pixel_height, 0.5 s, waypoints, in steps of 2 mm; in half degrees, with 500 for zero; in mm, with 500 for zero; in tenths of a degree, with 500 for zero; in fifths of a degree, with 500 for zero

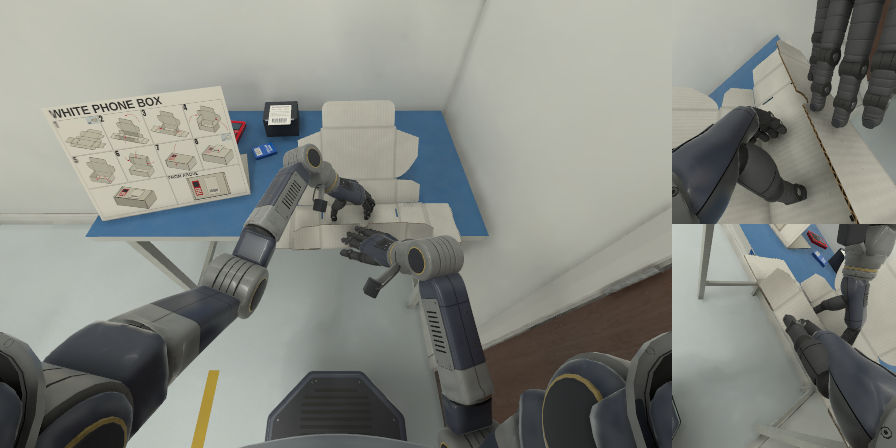R 85 603 286, 2 100 -3, -57 4 82, 29, tips 56 104 74, 27 143 97, 3 153 103, -19 150 92, -40 121 88. L 42 628 466, 1 100 1, -99 1 -12, 77, tips 15 -1 125, 21 -91 126, 4 -94 125, -13 -95 121, -28 -96 107. Base. Head 0 55. Camera 1445, 0 82 57, 100 0 0

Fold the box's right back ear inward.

R373297417508500511501i500500500m501499501r501496505l500503496 L349217404499499501501t500499500i500498500m500501501r500500500 B500500500
